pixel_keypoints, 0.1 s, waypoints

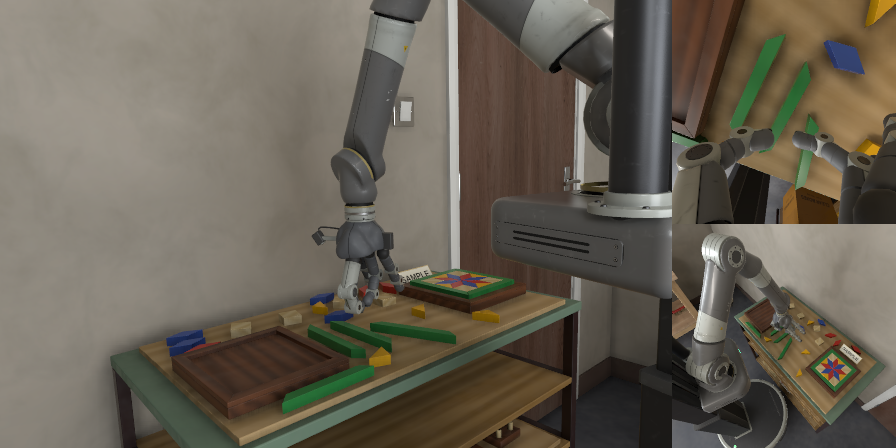R 54 164 978, 5 99 15, 45 -15 88, 21, tips 0 -24 158, 30 124 157, 0 20 159, -30 124 157. Base. Camera 1182, -5 -99 -14

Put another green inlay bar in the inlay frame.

R524536500519629500532619501t500500500i500500499m500501500r500501500 B500500500
